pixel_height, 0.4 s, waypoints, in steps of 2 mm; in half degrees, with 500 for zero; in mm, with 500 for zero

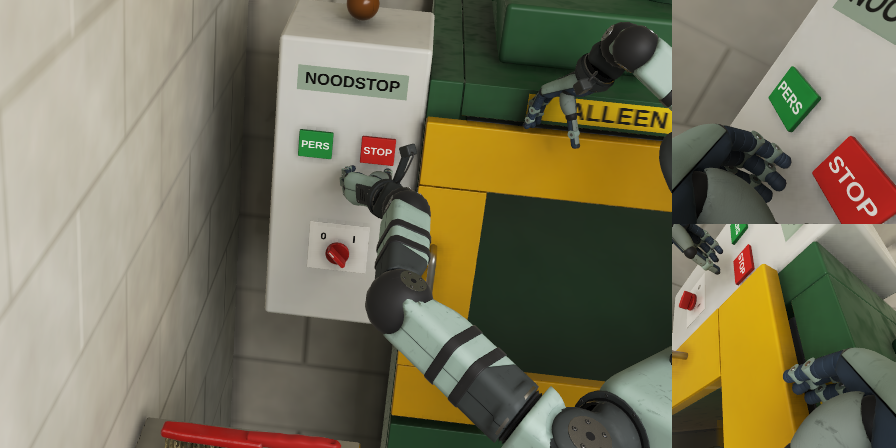R 408 667 1715, 0 100 0, -64 0 77, 81, tips 13 -10 103, 18 89 104, 3 90 105, -11 90 102. L 124 786 1769, 29 12 95, 95 -18 -27, 44, tips 12 -14 105, 18 -76 105, 3 -66 105, -11 -65 102. Camera 2073, 3 45 89, 100 -8 0

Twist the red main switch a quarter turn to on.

R550132703500500500500 L346231593492500476498t500502500i500510501m500499500r500498500
